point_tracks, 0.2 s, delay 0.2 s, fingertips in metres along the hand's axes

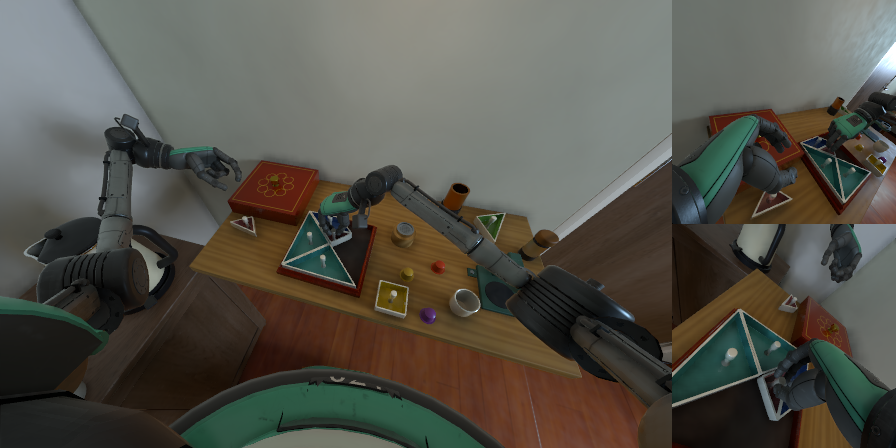R -5 17 615, 0 63 78, -94 -27 23, 6, tips 15 36 124, 24 57 125, 6 57 125, -10 42 56, -22 41 51. L -272 -111 572, 71 69 17, -52 66 -54, 30, tips 15 -24 124, 23 -69 125, 7 -69 126, -10 -41 66, -21 -39 59. Base. Head 8 48. Camera 542, -1 -64 -77
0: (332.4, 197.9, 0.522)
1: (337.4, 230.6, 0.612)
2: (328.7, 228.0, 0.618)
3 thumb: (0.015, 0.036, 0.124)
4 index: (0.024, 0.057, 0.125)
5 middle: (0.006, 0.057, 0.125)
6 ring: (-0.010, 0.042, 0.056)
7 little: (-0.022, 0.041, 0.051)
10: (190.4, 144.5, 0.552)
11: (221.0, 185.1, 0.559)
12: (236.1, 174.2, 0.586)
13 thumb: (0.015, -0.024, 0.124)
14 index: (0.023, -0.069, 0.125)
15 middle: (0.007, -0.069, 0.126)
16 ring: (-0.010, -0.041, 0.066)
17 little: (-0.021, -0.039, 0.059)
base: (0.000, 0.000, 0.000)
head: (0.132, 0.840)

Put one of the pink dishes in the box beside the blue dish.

0: (332.5, 198.8, 0.523)
1: (336.5, 231.0, 0.614)
2: (329.7, 228.9, 0.618)
3 thumb: (0.016, 0.039, 0.123)
4 index: (0.023, 0.055, 0.125)
5 middle: (0.006, 0.055, 0.124)
6 ring: (-0.011, 0.042, 0.056)
7 little: (-0.021, 0.041, 0.051)
13 thumb: (0.015, -0.025, 0.124)
16 ring: (-0.010, -0.041, 0.065)
